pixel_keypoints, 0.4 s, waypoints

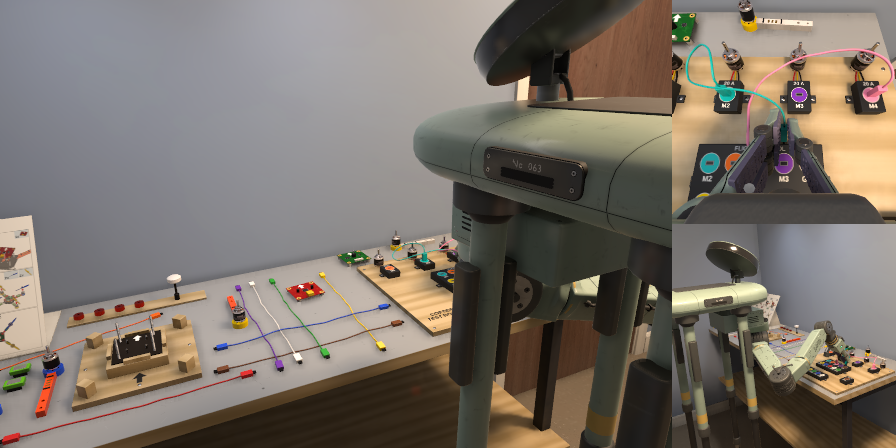R 348 80 1252, -19 59 78, 92 -16 35, 8. Base. Camera 539, -5 -95 -31

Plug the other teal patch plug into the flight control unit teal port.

R634485528621544496632541498 B500500500
